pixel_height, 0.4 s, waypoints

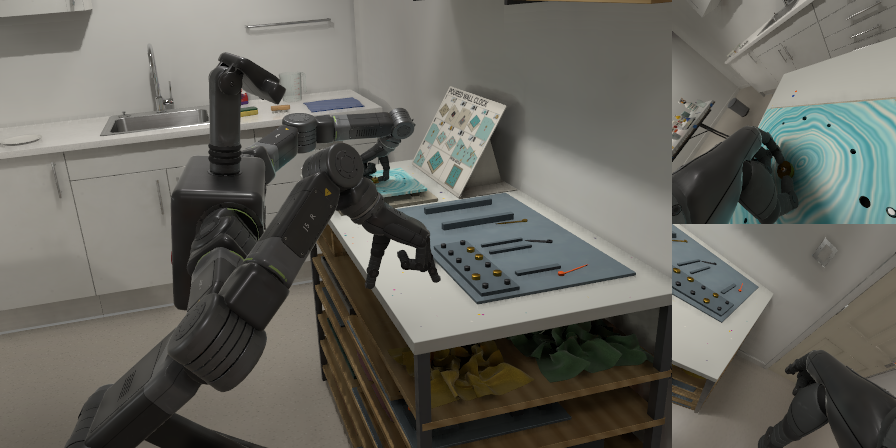R 78 459 940, 0 100 0, 100 0 9, 65, tips 15 -9 124, 15 99 126, 7 44 74, -10 40 66, -21 39 60. L 78 604 1929, 0 100 1, 85 0 -53, 10, tips 18 -29 107, 18 -63 108, 7 -45 62, -10 -43 56, -22 -42 51. Base. Camera 645, -3 36 93, 100 7 0

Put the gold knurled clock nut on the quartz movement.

R404277185500500500499t500500500i500504499m500500499r500500499l500500500 L374182038500500500490t502489495i502511495m500501501r500500500l500500500 B500499500
